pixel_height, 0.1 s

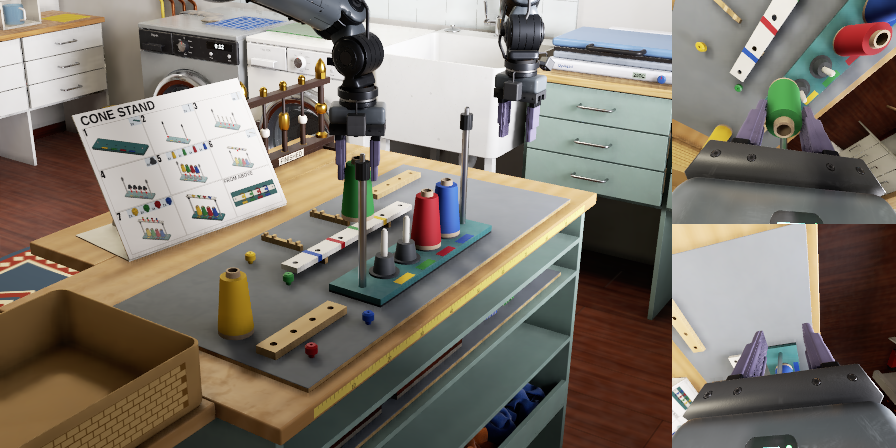R 371 555 1873, 0 100 0, 81 0 -59, 51. L 33 532 1562, 0 100 0, 100 0 -10, 47. Base. Camera 742, 0 37 93, 100 1 0

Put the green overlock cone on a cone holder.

R516132187 L385164216500500500494 B500500500
